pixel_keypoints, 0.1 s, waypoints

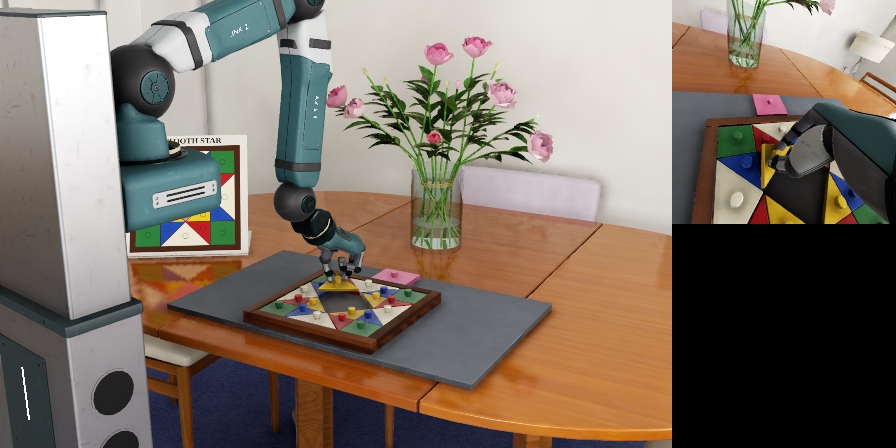R 7 104 1640, -12 79 60, 95 -8 29, 4, tips 16 32 125, 16 58 125, 7 44 70. Base. Camera 1338, -1 -96 -29

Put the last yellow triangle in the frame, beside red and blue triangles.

R511507503500583499508581499t500503499i500497499m500500500 B500500500
